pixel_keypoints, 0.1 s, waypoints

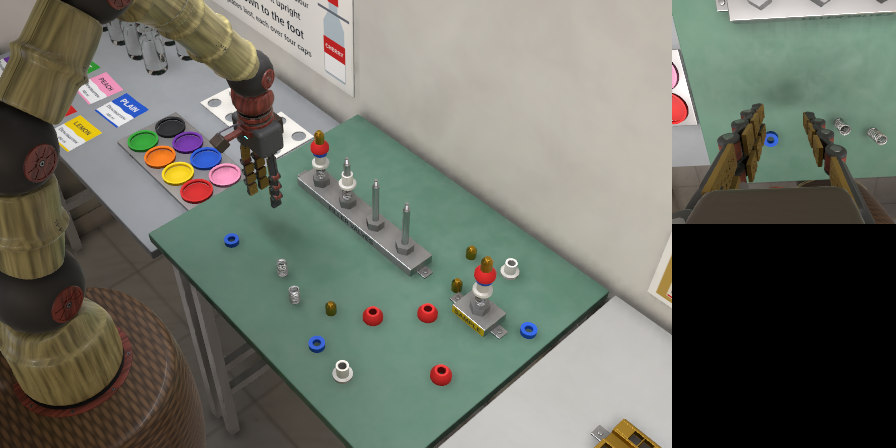R -136 -66 1562, 4 69 73, 64 54 -54, 47. Base. Camera 1203, -3 -69 -73

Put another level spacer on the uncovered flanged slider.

R393419514392473513411499513 B500500500
